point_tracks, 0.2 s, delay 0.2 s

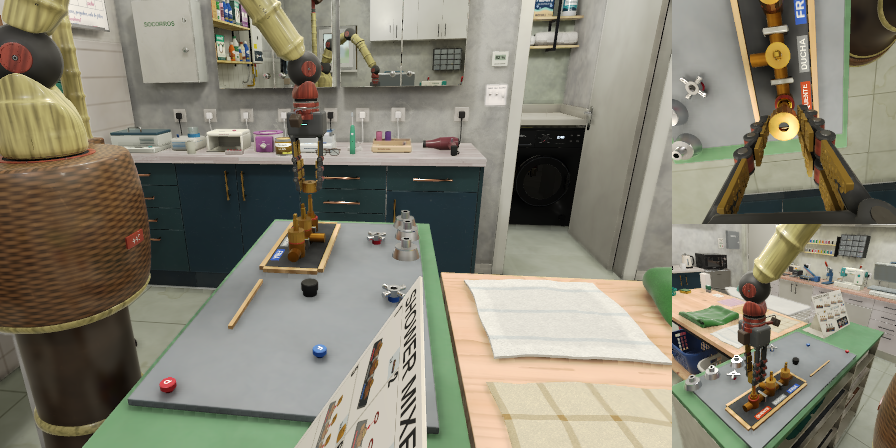R -69 -110 1134, 2 94 33, -98 -5 21, 36. Base. Camera 1307, -2 -94 -33
0: (306.5, 134.3, 1.094)
1: (318.9, 181.2, 1.128)
2: (298.4, 180.6, 1.140)
base: (0.000, 0.000, 0.000)

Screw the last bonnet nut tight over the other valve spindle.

0: (306.5, 145.4, 1.104)
1: (317.4, 191.5, 1.138)
2: (299.9, 190.9, 1.148)
